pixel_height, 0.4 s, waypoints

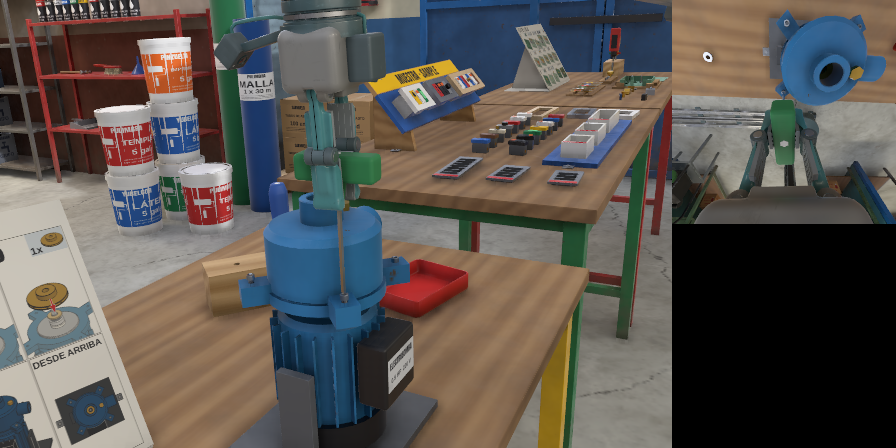R -7 142 535, 3 100 0, 43 -1 90, 20. Base. Camera 451, -2 31 95, 100 5 0

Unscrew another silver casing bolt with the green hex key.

R337182313500599500491 B500500500
